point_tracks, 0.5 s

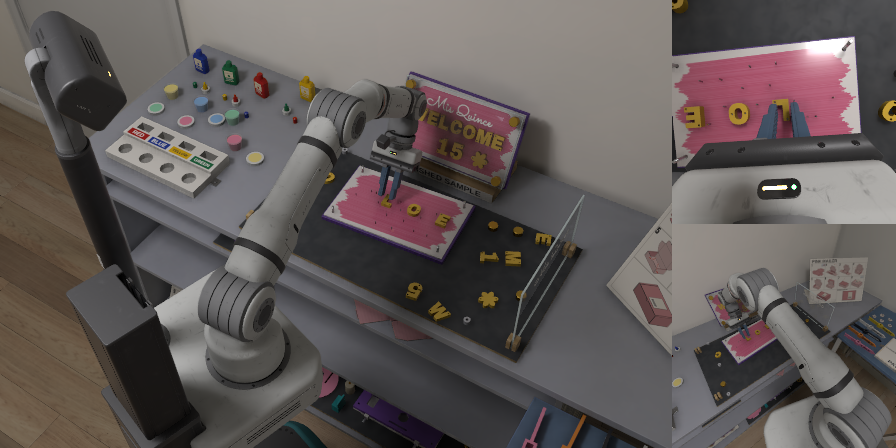R 125 -76 1990, -19 90 38, -87 -34 36, 18. Base. Camera 1487, -5 -67 -74
0: (397.6, 144.7, 1.944)
1: (393.7, 193.9, 1.983)
2: (379.6, 188.8, 1.997)
base: (0.000, 0.000, 0.000)

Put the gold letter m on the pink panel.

0: (437.4, 154.7, 1.864)
1: (439.9, 205.5, 1.913)
2: (414.6, 195.3, 1.938)
